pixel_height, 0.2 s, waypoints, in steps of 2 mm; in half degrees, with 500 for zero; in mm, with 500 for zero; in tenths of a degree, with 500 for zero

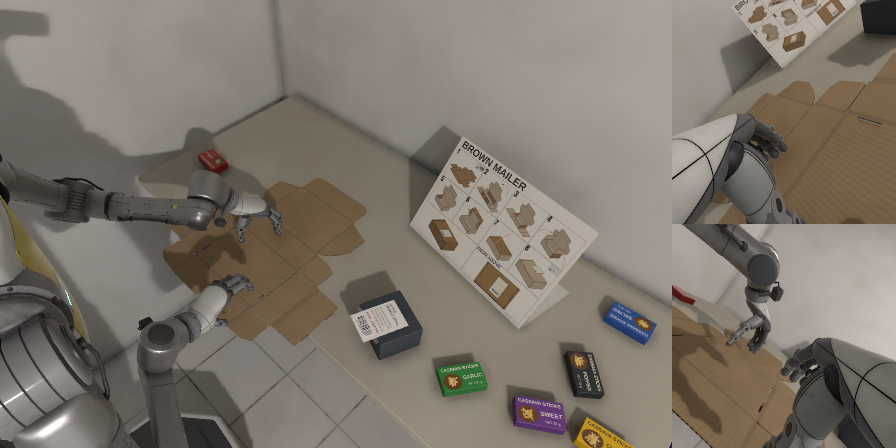R -265 959 634, 29 85 45, 47 -53 70, 84, tips 10 1 134, 25 101 135, 6 101 135, -11 102 131. L -229 997 883, -2 100 -1, -91 -2 -41, 84, tips 11 -1 134, 25 -101 135, 7 -101 136, -11 -102 131. Base. Camera 1890, -1 73 68, 100 1 0

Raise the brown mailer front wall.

R222307447513494492499t500500500i500501500m500500500r500500500 L262241433500505498499t500500500i500501500r500499500 B500500500
